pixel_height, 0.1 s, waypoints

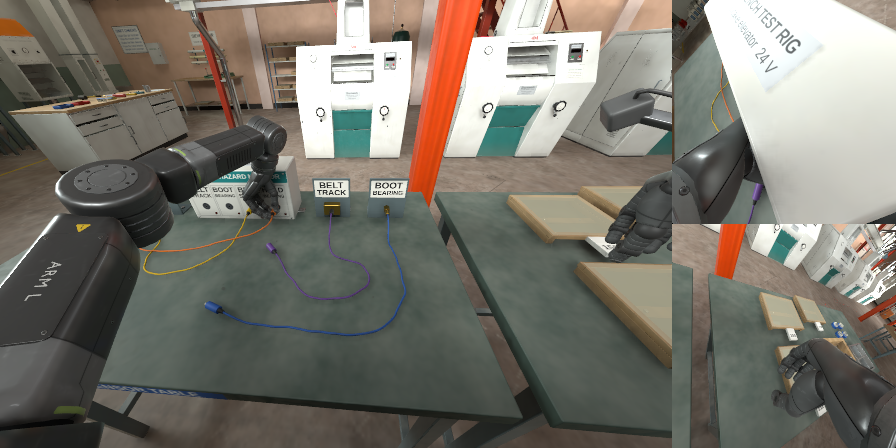R 379 222 224, -1 100 2, 72 0 69, 26, tips 15 26 124, 21 67 125, 4 67 125, -12 68 122, -28 70 109. L -202 364 552, 31 95 -1, 95 -31 -6, 6, tips 14 -37 124, 21 -59 127, 4 -57 127, -14 -52 123, -27 -50 110. Base. Head 14 29. Camera 422, -2 61 79, 100 4 0

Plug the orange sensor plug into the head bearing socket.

R620244199500500500501t500500500i500500500m500500500r500501500l500500500 L273207059501500500494t512444456i497539477m502522488r503512494l500499500 B500500500
